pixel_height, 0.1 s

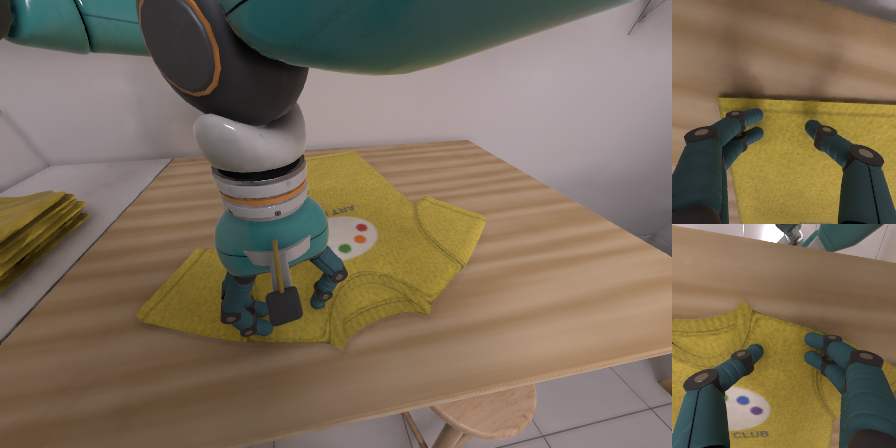R -52 237 136, -1 100 -1, -94 -2 -34, 45, tips 0 -32 145, 12 30 146, -12 30 146. L -200 238 531, 0 100 1, 94 0 34, 46, tips 0 32 146, 12 -31 146, -12 -31 146. Base. Head 35 40. Camera 266, 0 64 77, 100 0 0

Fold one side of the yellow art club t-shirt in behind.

R291309022500500500501t500500500i500500500m500500500 L256162021500500500499t500500499i500500500m500500500 B500500500
